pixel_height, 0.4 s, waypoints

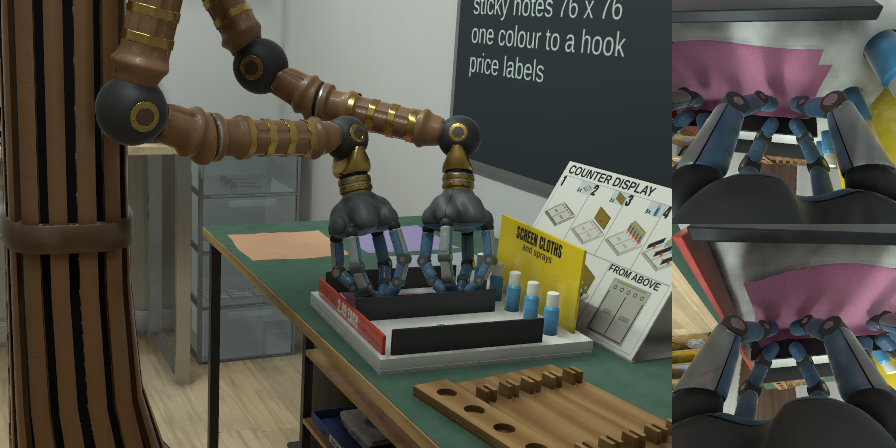R 93 487 1578, 23 93 -30, 87 -33 -36, 30, tips 0 -25 179, 25 0 179, 0 25 179, -25 0 179. L 242 487 1630, 0 93 -37, 46 33 83, 30, tips 0 25 179, 25 0 178, 0 -25 179, -25 0 179. Base. Camera 548, 1 23 97, 100 -4 0

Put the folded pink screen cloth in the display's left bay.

R373247134540500514500t500499500i500500500m500501499r500500500 L449243135539499514501t500500500i501500500m500499500r500500500 B500500500
